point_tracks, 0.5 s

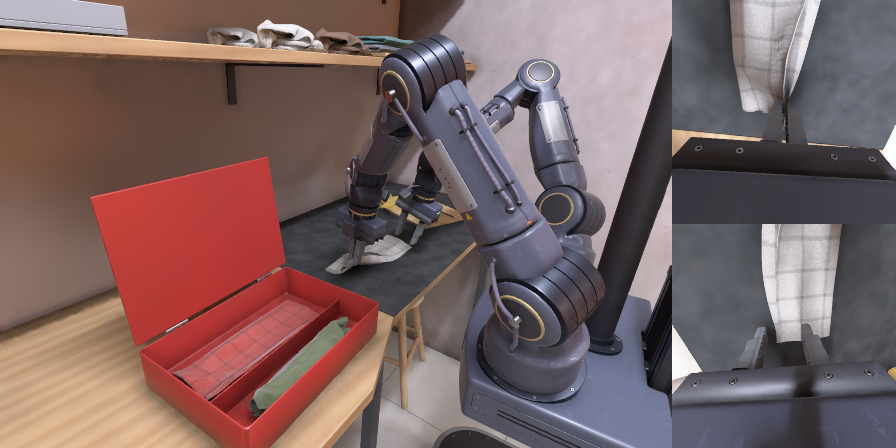R 195 30 1044, -23 82 53, -71 -51 48, 41. L 45 83 915, -11 87 47, 73 40 -56, 4. Base. Camera 471, 2 -93 -38
0: (421.0, 196.8, 0.981)
1: (414.7, 239.8, 1.030)
2: (396.9, 228.2, 1.059)
10: (361.2, 213.4, 0.858)
11: (357.6, 259.6, 0.908)
12: (350.1, 255.2, 0.921)
base: (0.000, 0.000, 0.000)

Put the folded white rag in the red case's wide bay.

0: (418.2, 195.3, 0.961)
1: (412.4, 239.6, 1.009)
2: (393.7, 227.1, 1.041)
10: (360.5, 202.3, 0.834)
11: (361.1, 247.0, 0.897)
12: (354.5, 243.4, 0.908)
